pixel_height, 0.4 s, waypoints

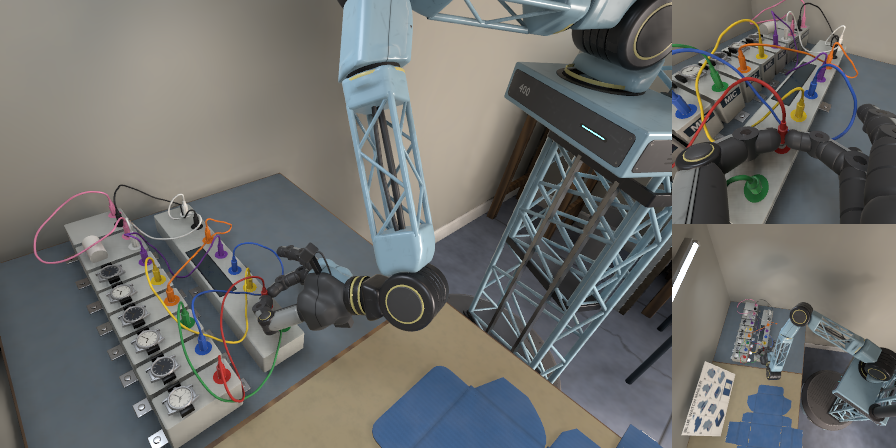R -73 543 476, -81 48 35, 39 0 92, 4, tips 0 -16 159, 30 94 176, 0 11 162, -30 94 176. Base. Camera 612, 6 61 79, 100 -9 0

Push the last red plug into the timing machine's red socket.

R266297064500500500496t500518488i500500500m500472480r500500500 B501500500
